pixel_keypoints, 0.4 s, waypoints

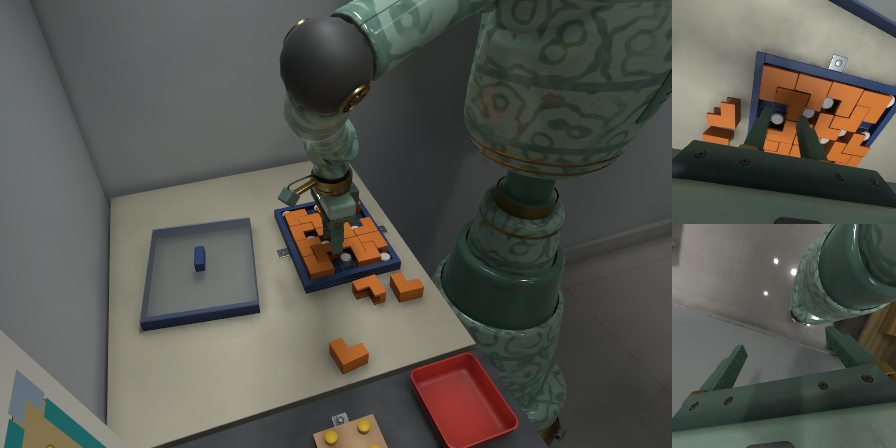R 480 -234 1269, 19 87 46, -65 46 -61, 110. L -6 29 896, 1 77 64, -34 -60 72, 37. Base. Camera 1410, 0 -77 -64

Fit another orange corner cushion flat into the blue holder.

R678300500 L516549342507610359523646355 B500500500
